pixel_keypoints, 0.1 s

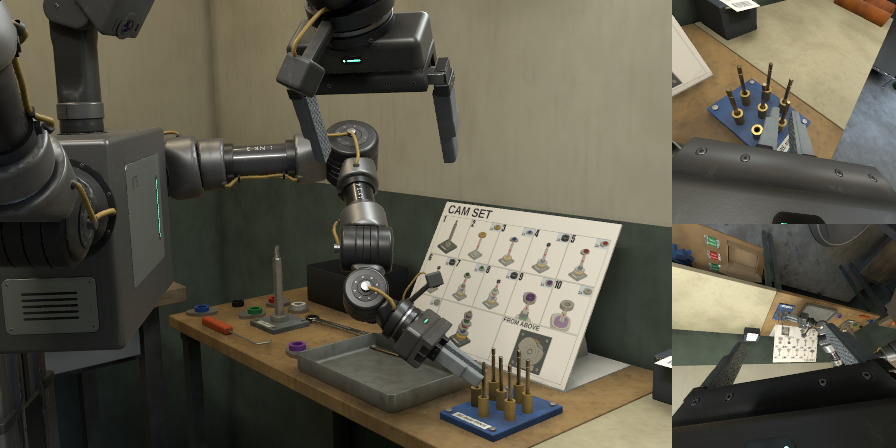R 43 -70 698, 22 71 66, -94 -3 35, 110. L 211 228 1170, 79 56 -25, -40 17 -90, 15. Base. Camera 502, -3 -99 -17

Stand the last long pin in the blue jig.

R519208500 L570646500632722500637710500
